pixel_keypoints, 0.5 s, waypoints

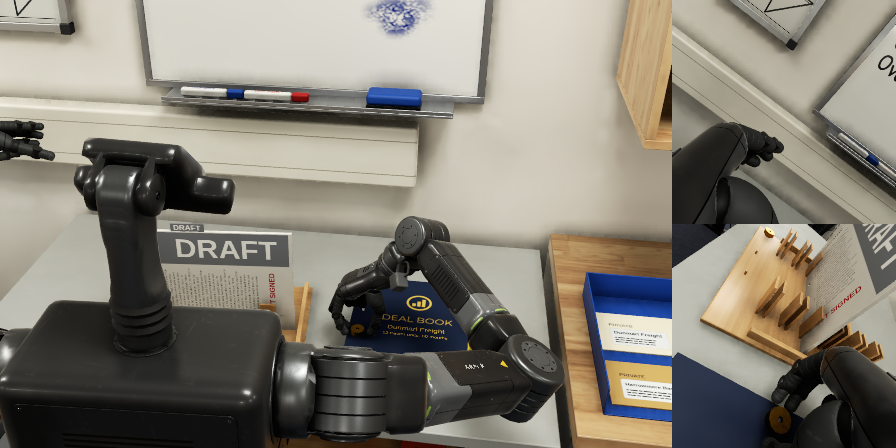R 41 187 1451, 1 87 50, -97 -13 23, 31, tips 15 24 124, 24 70 125, 6 70 125, -10 40 65, -21 38 59. L -505 -141 1380, 85 4 52, 44 46 -77, 96, tips 15 12 123, 21 -106 124, 4 -106 125, -13 -107 122, -28 -104 102. Base. Camera 1823, -1 -86 -50

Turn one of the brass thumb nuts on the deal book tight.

R521569501531651506510652496t500506500i500495500m500494500r500500500l500500500 L137366501213396501202358501 B500500500
